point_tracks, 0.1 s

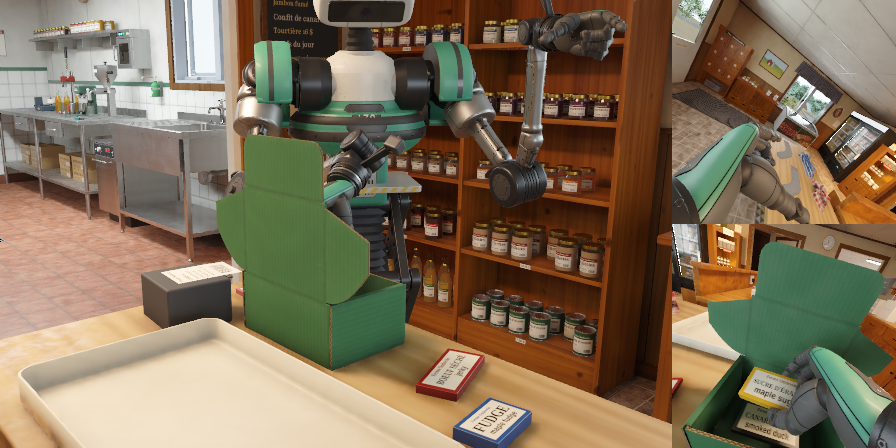R -15 52 1016, 7 97 -25, -80 -9 -59, 30, tips 15 16 124, 15 76 126, 6 45 62, -10 43 56, -22 42 50. L 395 -305 1058, -43 42 -80, -88 2 48, 72, tips 15 12 123, 16 -105 124, 6 -44 74, -10 -40 66, -21 -39 60. Base. Camera 403, 0 -97 -22
0: (320.5, 182.2, 1.045)
1: (338.5, 257.6, 1.031)
2: (312.1, 255.5, 1.001)
3: (0.015, 0.016, 0.124)
4: (0.015, 0.076, 0.126)
5: (0.006, 0.045, 0.062)
6: (-0.010, 0.043, 0.056)
7: (-0.022, 0.042, 0.050)
10: (591.3, 19.5, 1.154)
11: (552.5, 36.9, 1.080)
12: (613.4, 27.8, 1.035)
13: (0.015, 0.012, 0.123)
14: (0.016, -0.105, 0.124)
15: (0.006, -0.044, 0.074)
16: (-0.010, -0.040, 0.066)
17: (-0.021, -0.039, 0.060)
base: (0.000, 0.000, 0.000)

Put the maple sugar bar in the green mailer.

0: (316.2, 193.0, 1.045)
1: (333.2, 267.8, 1.031)
2: (314.9, 267.8, 1.010)
3: (0.016, 0.025, 0.123)
4: (0.016, 0.067, 0.125)
7: (-0.022, 0.042, 0.051)
10: (591.3, 19.6, 1.154)
11: (552.7, 36.8, 1.080)
12: (613.3, 27.8, 1.036)
14: (0.016, -0.106, 0.124)
16: (-0.010, -0.040, 0.067)
